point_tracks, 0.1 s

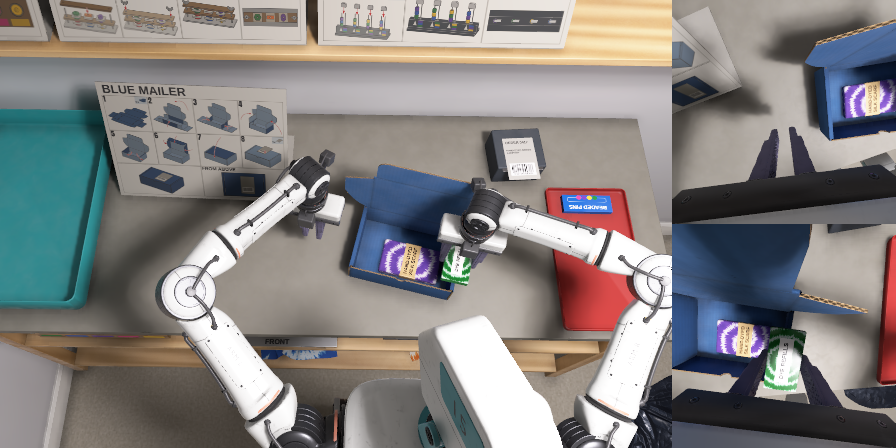R 272 76 1292, 0 39 92, 97 22 -10, 57. L -51 15 1300, -1 39 92, 97 23 -9, 20. Base. Camera 2127, 1 -39 -92
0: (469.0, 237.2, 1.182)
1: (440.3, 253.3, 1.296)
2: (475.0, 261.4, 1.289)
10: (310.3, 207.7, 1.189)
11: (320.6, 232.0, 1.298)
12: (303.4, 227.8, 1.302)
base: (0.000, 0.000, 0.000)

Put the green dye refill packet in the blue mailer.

0: (446.1, 231.9, 1.188)
1: (421.4, 248.6, 1.302)
2: (451.3, 255.6, 1.296)
10: (310.1, 207.6, 1.189)
11: (320.5, 231.9, 1.298)
12: (303.3, 227.7, 1.302)
